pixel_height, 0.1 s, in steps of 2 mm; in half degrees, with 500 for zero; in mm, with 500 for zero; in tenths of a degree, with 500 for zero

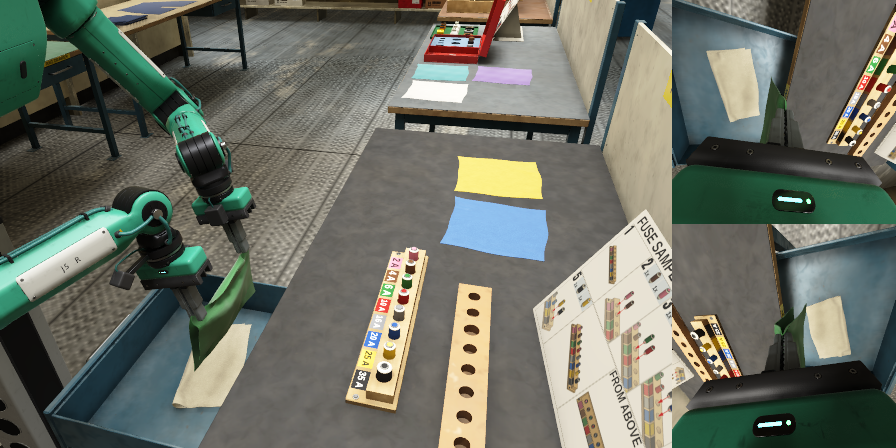R -259 600 663, 25 97 -6, -94 26 22, 2. L -211 598 860, 26 96 -6, 94 -26 -23, 2. Base. Camera 1555, -1 54 84, 100 3 0

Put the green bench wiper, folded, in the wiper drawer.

R200321465500495500499 L239252468499495500498 B500500500
